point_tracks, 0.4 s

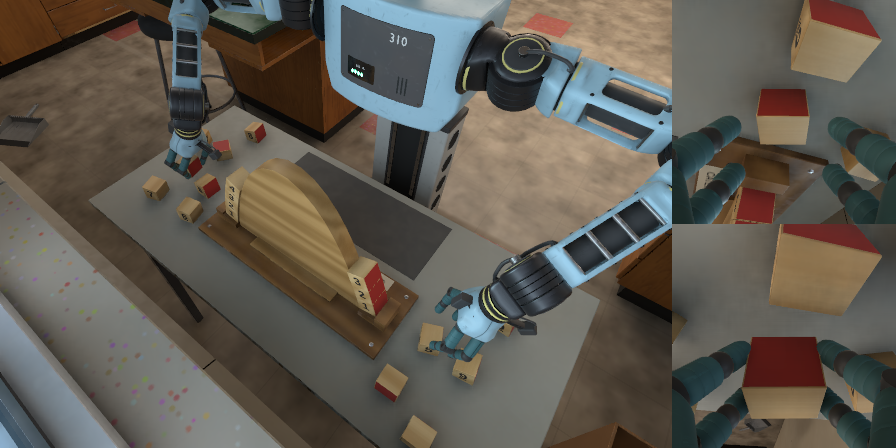R -385 -157 1020, -30 45 84, -46 70 -54, 40, tips 18 -28 131, 19 28 131, -19 28 131, -19 -28 131. L 202 193 707, -31 50 81, -28 76 -58, 56, tips 18 36 131, 19 -36 131, -19 -36 131, -19 36 131. Base. Camera 1520, -1 -61 -79
0: (187.2, 133.5, 0.919)
1: (195.8, 156.1, 1.036)
2: (180.6, 170.2, 1.004)
3: (0.018, -0.028, 0.131)
4: (0.019, 0.028, 0.131)
5: (-0.019, 0.028, 0.131)
6: (-0.019, -0.028, 0.131)
10: (487.4, 307.2, 0.611)
11: (443.5, 348.7, 0.685)
12: (448.3, 310.2, 0.730)
13: (0.018, 0.036, 0.131)
14: (0.019, -0.036, 0.131)
15: (-0.019, -0.036, 0.131)
16: (-0.019, 0.036, 0.131)
base: (0.000, 0.000, 0.000)

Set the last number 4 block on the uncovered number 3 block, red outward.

0: (180.7, 110.1, 0.811)
1: (190.8, 141.2, 0.924)
2: (177.5, 152.5, 0.900)
3: (0.018, -0.020, 0.129)
4: (0.019, 0.015, 0.128)
5: (-0.019, 0.015, 0.128)
6: (-0.019, -0.015, 0.128)
10: (487.7, 307.0, 0.611)
11: (443.7, 348.5, 0.685)
12: (448.5, 310.0, 0.730)
13: (0.018, 0.037, 0.131)
base: (0.000, 0.000, 0.001)
